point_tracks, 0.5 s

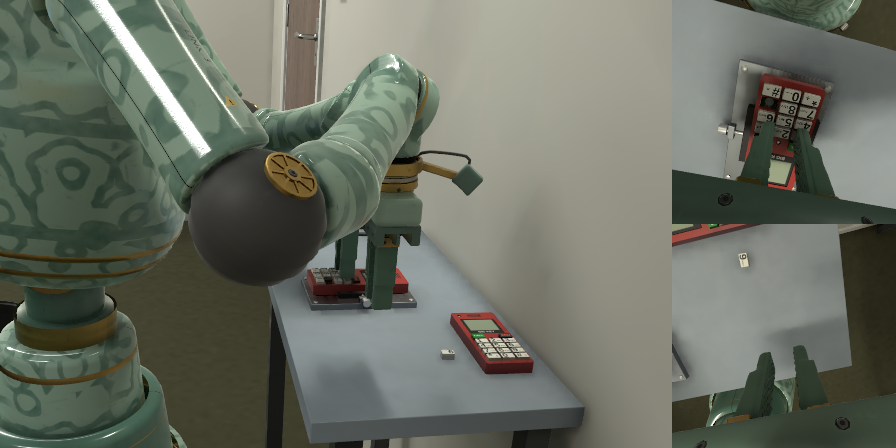R 46 74 804, -5 95 31, 19 31 -93, 20. L 12 57 1029, -6 95 31, -20 -32 93, 20. Base. Camera 1196, 6 -95 -31
0: (385.6, 184.8, 0.767)
1: (373.3, 284.4, 0.822)
2: (382.2, 299.0, 0.785)
10: (349.5, 180.9, 0.991)
11: (340.7, 259.0, 1.047)
12: (346.9, 269.7, 1.010)
base: (0.000, 0.000, 0.000)

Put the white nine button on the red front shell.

0: (457.8, 214.6, 0.819)
1: (441.5, 305.5, 0.877)
2: (451.3, 321.6, 0.836)
10: (341.3, 122.2, 1.023)
11: (333.6, 201.1, 1.079)
12: (339.2, 209.3, 1.042)
